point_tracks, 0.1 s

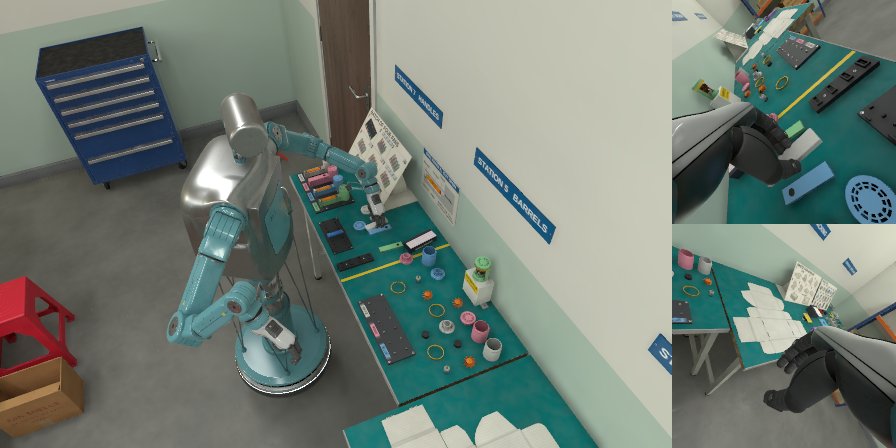R -136 355 1360, 8 70 71, 82 36 -45, 38, tips 15 20 125, 21 73 125, 4 73 125. L 167 -5 2036, 8 68 73, -41 -64 65, 18, tips 16 -30 124, 20 -63 125, 4 -63 125. Base. Camera 1536, -7 -70 -71
0: (279.0, 327.7, 1.274)
1: (277.9, 346.3, 1.373)
2: (294.1, 356.4, 1.347)
3: (0.015, 0.020, 0.125)
4: (0.021, 0.073, 0.125)
5: (0.004, 0.073, 0.125)
10: (374.8, 201.1, 1.948)
11: (373.1, 218.8, 2.048)
12: (377.4, 224.8, 2.023)
13: (0.016, -0.030, 0.124)
14: (0.020, -0.063, 0.125)
15: (0.004, -0.063, 0.125)
base: (0.000, 0.000, 0.000)

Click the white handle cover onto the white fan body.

0: (278.9, 327.5, 1.275)
1: (277.9, 346.2, 1.373)
2: (294.1, 356.2, 1.347)
10: (367.8, 191.4, 1.965)
11: (366.7, 210.1, 2.061)
12: (369.2, 213.8, 2.046)
13: (0.018, -0.060, 0.112)
14: (0.020, -0.045, 0.118)
15: (0.005, -0.051, 0.120)
